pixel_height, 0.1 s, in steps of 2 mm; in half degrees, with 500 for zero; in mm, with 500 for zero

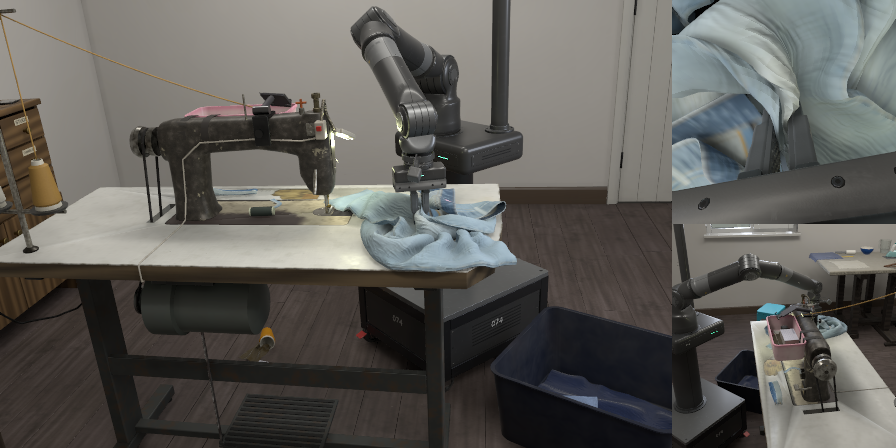R 148 524 1321, 0 100 0, -100 0 -6, 9. Camera 1321, -3 37 93, 100 8 0

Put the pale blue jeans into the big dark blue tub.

R421196423499499500496
